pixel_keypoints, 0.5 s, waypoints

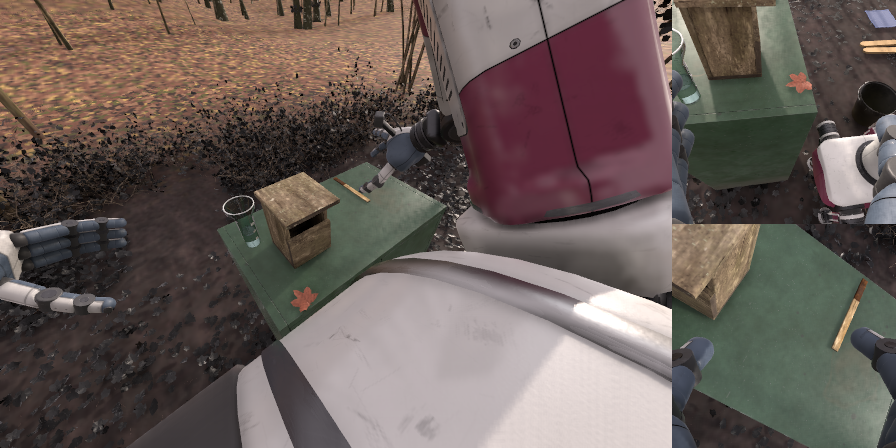R 87 -139 564, -53 19 83, 30 -87 39, 96, tips 0 -60 145, 23 103 129, 0 54 146, -23 103 129. L -350 62 343, 77 4 64, 49 61 -62, 126, tips 0 76 145, 23 -74 147, 0 -74 147, -23 -74 147. Camera 573, 0 -71 -70

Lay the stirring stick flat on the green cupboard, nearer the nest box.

R557403736523438719535412688t500514500i500500500m500478500r500500500 L137569501264618500279513500
